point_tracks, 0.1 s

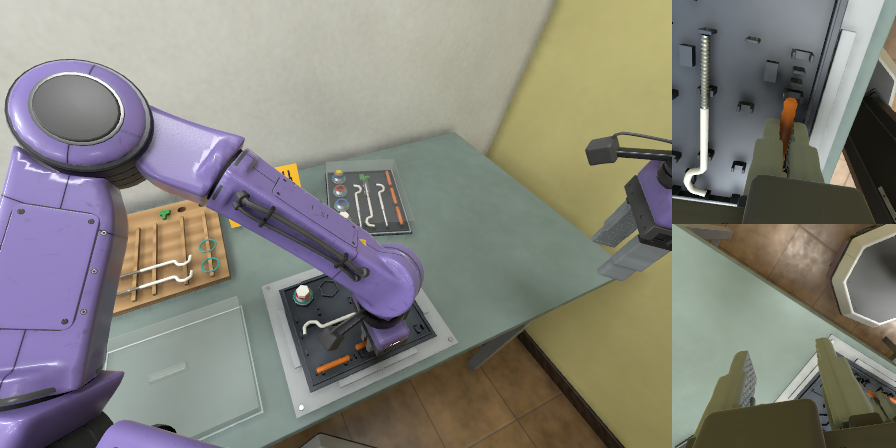R 377 40 399, 0 67 74, -41 68 -61, 50. L 65 207 525, -1 66 75, 38 69 -61, 9. Base. Camera 1433, 0 -67 -74
0: (689.9, 184.8, 0.310)
1: (606.7, 234.2, 0.420)
2: (615.4, 272.1, 0.378)
10: (379.0, 308.5, 0.435)
11: (374.7, 345.8, 0.516)
12: (367.5, 330.9, 0.534)
base: (0.000, 0.000, 0.000)

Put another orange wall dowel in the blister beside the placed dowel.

0: (688.8, 184.4, 0.310)
1: (605.9, 233.9, 0.420)
2: (614.5, 271.7, 0.378)
10: (380.1, 310.9, 0.436)
11: (375.1, 345.8, 0.519)
12: (370.1, 335.4, 0.532)
